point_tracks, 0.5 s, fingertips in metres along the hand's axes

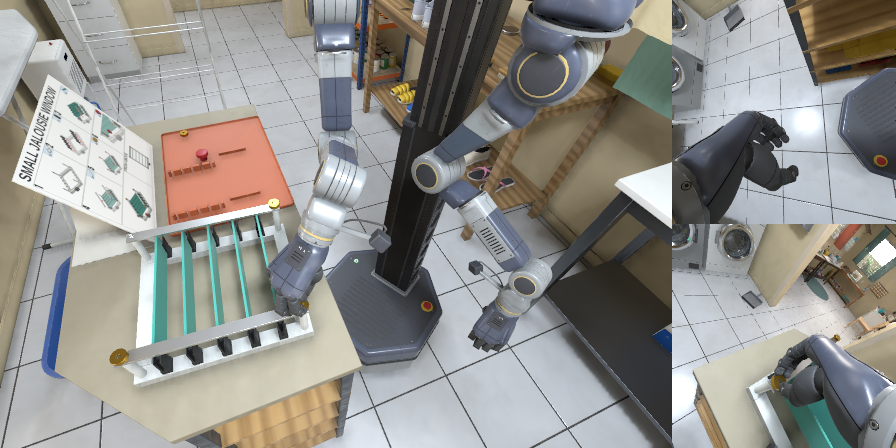R -60 144 607, -3 66 75, -63 57 -53, 5, tips 6 36 123, 23 54 124, 6 59 123, -10 39 59, -21 39 53. L 380 266 883, 24 33 91, 57 -81 14, 38, tips 15 -20 124, 21 -73 125, 4 -74 125, -12 -74 122, -28 -76 110. Base. Camera 1547, 1 -64 -77
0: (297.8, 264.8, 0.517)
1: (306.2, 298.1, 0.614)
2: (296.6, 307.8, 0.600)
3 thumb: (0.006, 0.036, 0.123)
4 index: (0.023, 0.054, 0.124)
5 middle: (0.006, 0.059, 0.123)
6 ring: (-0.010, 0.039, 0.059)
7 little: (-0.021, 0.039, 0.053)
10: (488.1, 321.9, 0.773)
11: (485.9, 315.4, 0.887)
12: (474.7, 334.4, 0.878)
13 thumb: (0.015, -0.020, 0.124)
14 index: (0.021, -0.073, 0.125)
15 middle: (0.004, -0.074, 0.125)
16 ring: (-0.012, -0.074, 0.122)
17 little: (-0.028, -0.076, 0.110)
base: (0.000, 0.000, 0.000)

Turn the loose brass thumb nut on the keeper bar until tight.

0: (296.9, 264.4, 0.516)
1: (309.4, 293.0, 0.618)
2: (293.7, 308.8, 0.598)
3 thumb: (0.015, 0.025, 0.125)
4 index: (0.024, 0.069, 0.126)
5 middle: (0.007, 0.069, 0.126)
6 ring: (-0.009, 0.040, 0.063)
7 little: (-0.021, 0.039, 0.057)
10: (487.8, 322.4, 0.773)
11: (485.7, 315.7, 0.886)
12: (474.5, 334.9, 0.878)
14 index: (0.021, -0.074, 0.126)
